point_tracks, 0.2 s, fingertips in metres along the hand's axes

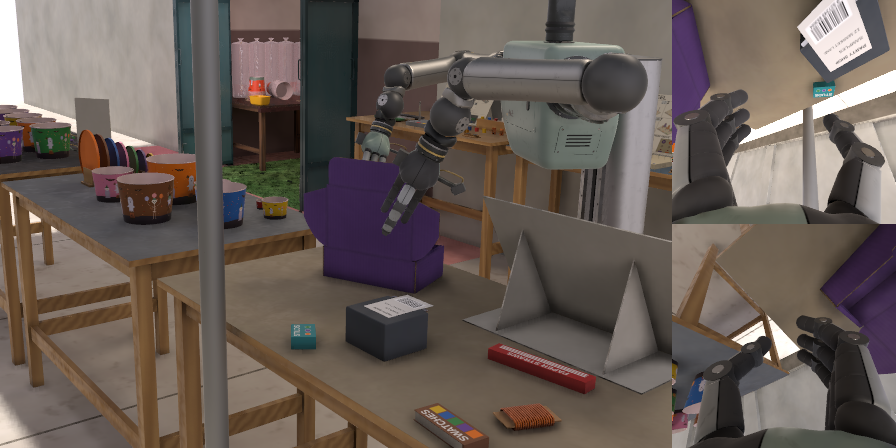R 72 -109 2201, -33 94 -6, 22 1 -97, 29, tips 0 -24 145, 23 23 147, 0 23 147, -23 23 147. L 113 -12 1595, -44 82 37, -22 30 -93, 87, tips 0 57 145, 23 -48 147, 0 -48 146, -23 -48 147. Base. Camera 625, 1 -97 -25
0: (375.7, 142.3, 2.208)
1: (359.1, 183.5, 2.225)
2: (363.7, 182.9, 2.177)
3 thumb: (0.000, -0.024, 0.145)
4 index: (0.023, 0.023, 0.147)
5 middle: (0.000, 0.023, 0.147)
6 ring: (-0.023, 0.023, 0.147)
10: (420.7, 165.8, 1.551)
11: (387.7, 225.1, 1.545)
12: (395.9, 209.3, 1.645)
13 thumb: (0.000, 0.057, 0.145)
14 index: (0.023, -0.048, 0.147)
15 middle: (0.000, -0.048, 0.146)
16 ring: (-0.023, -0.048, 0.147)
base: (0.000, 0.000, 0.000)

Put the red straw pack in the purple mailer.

0: (375.8, 142.3, 2.207)
1: (359.2, 183.6, 2.224)
2: (363.7, 183.0, 2.176)
4 index: (0.023, 0.024, 0.146)
5 middle: (0.000, 0.023, 0.146)
6 ring: (-0.023, 0.023, 0.146)
10: (435.8, 187.6, 1.518)
11: (404.5, 247.9, 1.520)
12: (414.2, 234.7, 1.604)
13 thumb: (0.000, 0.048, 0.144)
14 index: (0.023, -0.041, 0.147)
15 middle: (0.000, -0.041, 0.146)
16 ring: (-0.023, -0.041, 0.147)
